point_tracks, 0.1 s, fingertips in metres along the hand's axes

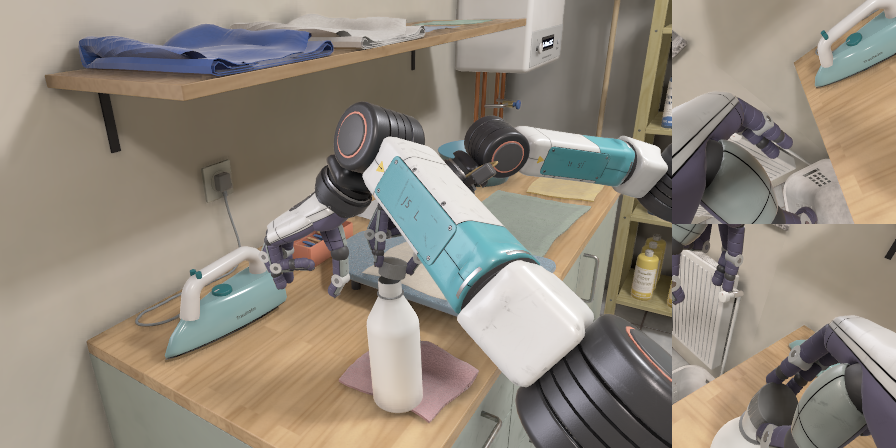R 82 53 795, -22 97 10, -95 -23 21, 30, tips 13 20 122, 26 64 123, 5 66 124, -8 28 65, -17 31 56. L -35 73 691, 5 92 39, 90 13 -42, 56, tips 15 -12 122, 24 -83 123, 6 -84 123, -8 -32 78, -18 -32 71. Camera 1459, -5 -92 -39
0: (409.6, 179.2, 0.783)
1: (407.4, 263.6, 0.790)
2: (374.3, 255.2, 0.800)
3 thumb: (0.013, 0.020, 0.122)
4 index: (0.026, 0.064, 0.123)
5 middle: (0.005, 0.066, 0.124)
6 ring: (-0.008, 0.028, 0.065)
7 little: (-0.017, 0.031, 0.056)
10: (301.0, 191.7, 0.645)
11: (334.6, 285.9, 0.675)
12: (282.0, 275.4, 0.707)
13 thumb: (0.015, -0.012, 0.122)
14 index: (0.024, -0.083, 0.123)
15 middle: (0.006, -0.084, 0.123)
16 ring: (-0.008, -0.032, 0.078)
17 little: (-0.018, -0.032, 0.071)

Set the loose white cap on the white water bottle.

0: (409.3, 182.2, 0.785)
1: (402.1, 265.1, 0.794)
2: (378.8, 259.1, 0.801)
3 thumb: (0.019, 0.057, 0.109)
4 index: (0.021, 0.046, 0.118)
5 middle: (0.005, 0.046, 0.116)
6 ring: (-0.008, 0.028, 0.063)
7 little: (-0.016, 0.030, 0.057)
10: (300.9, 191.7, 0.645)
11: (334.6, 286.0, 0.675)
12: (281.9, 275.4, 0.707)
14 index: (0.024, -0.084, 0.123)
16 ring: (-0.009, -0.031, 0.077)
17 little: (-0.018, -0.032, 0.070)
